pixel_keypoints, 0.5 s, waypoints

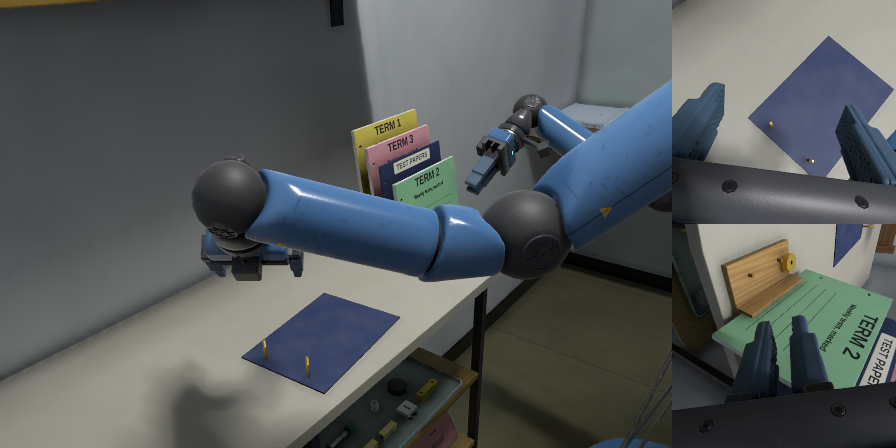R 294 -84 1196, -62 75 -24, -32 -52 -79, 16. L -105 56 774, 1 37 93, 100 0 -1, 94. Base. Camera 1336, -5 -91 -41

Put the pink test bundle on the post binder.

R656391592620423566628411567 L410514500464560501382560500 B500500500
